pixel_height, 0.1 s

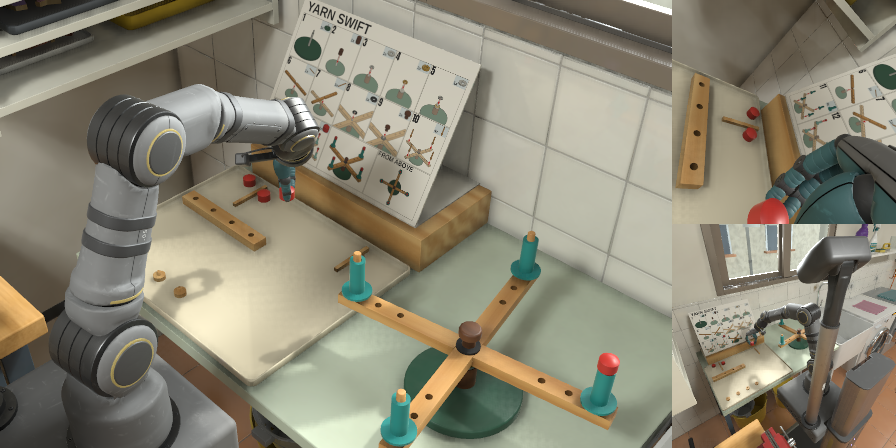R -84 816 1159, 0 100 0, -7 0 100, 19, tips 12 23 105, 18 54 106, 3 54 105. Base. Camera 991, 0 61 79, 100 0 0

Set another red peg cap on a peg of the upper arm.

R326187198501514500485t502516495i498489497m500495498 B500500500
